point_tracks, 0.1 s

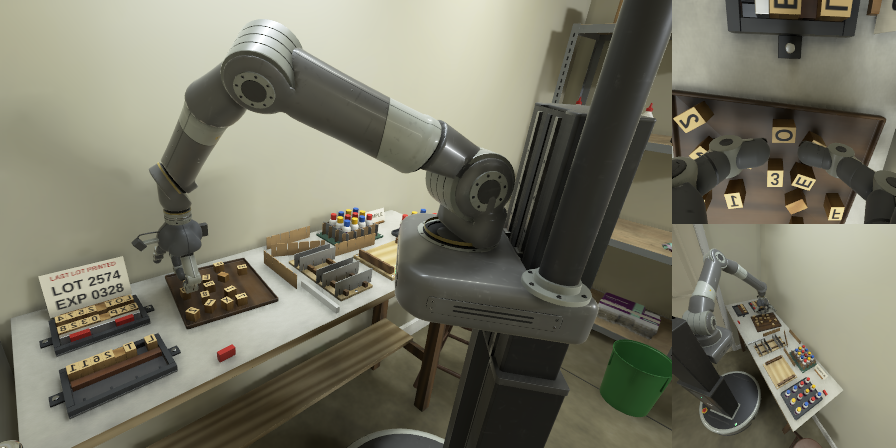R -381 147 931, -9 90 43, -62 -39 68, 24, tips 0 -25 158, 30 124 157, 0 23 160, -30 124 157. Base. Camera 571, 6 -92 -39
0: (179.9, 239.4, 0.879)
1: (187.2, 285.6, 0.916)
2: (181.1, 276.8, 0.946)
3: (0.000, -0.025, 0.158)
4: (0.030, 0.124, 0.157)
5: (0.000, 0.023, 0.160)
6: (-0.030, 0.124, 0.157)
base: (0.000, 0.000, 0.000)

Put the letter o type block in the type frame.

0: (179.6, 241.4, 0.880)
1: (186.9, 287.5, 0.917)
2: (180.8, 278.7, 0.947)
3: (0.000, -0.025, 0.157)
